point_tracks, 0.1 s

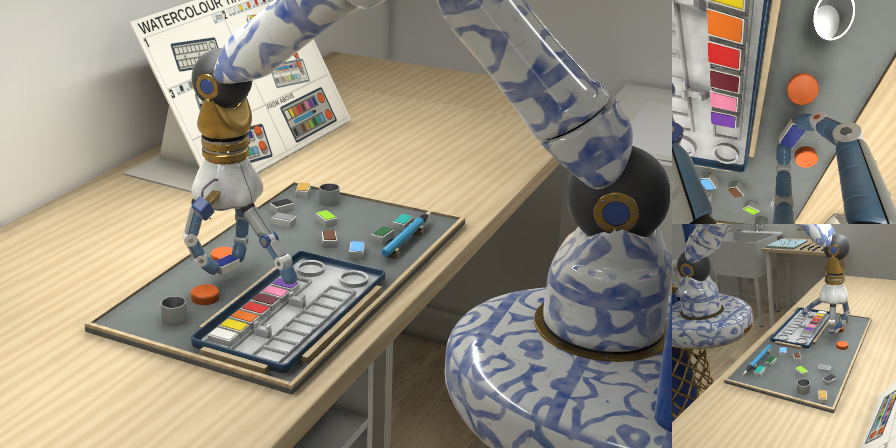R -139 49 1483, 1 91 43, -72 -29 63, 92, tips 0 -112 126, 22 11 146, -22 12 146. Base. Camera 716, 0 -91 -42
0: (226.1, 176.1, 1.432)
1: (258.6, 273.3, 1.447)
2: (203.3, 246.8, 1.518)
3: (0.000, -0.112, 0.126)
4: (0.022, 0.011, 0.146)
5: (-0.022, 0.012, 0.146)
base: (0.000, 0.000, 0.000)

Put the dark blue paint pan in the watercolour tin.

0: (232.6, 161.7, 1.421)
1: (257.1, 259.7, 1.437)
2: (217.3, 233.9, 1.507)
4: (0.014, 0.010, 0.144)
5: (-0.015, 0.012, 0.143)
